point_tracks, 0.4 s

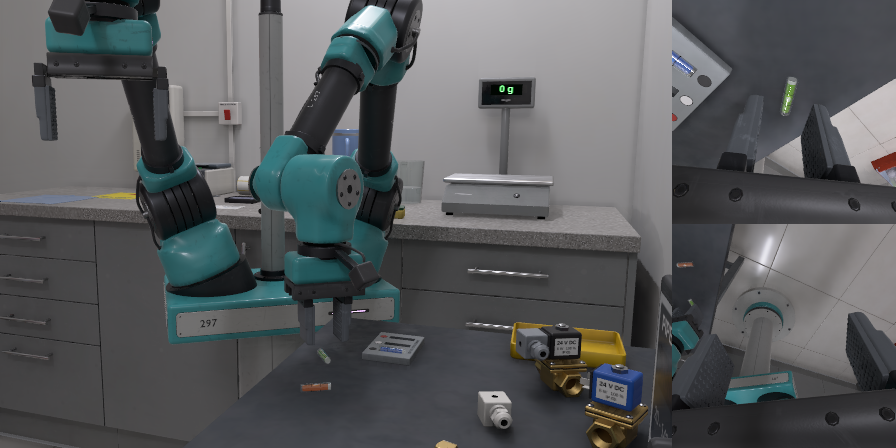R -232 -96 634, 0 99 15, -96 4 -28, 94. L -15 140 827, 0 99 14, -95 4 -31, 35. Camera 1157, 0 -99 -15
0: (98.8, 3.6, 0.616)
1: (163.4, 127.8, 0.650)
2: (43.2, 127.3, 0.618)
10: (323.4, 239.3, 0.810)
11: (303.1, 331.4, 0.818)
12: (342.9, 327.6, 0.835)

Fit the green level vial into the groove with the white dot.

0: (98.8, 3.6, 0.616)
1: (163.5, 127.9, 0.650)
2: (43.2, 127.3, 0.618)
10: (323.9, 250.4, 0.804)
11: (308.0, 342.5, 0.815)
12: (339.1, 339.3, 0.828)
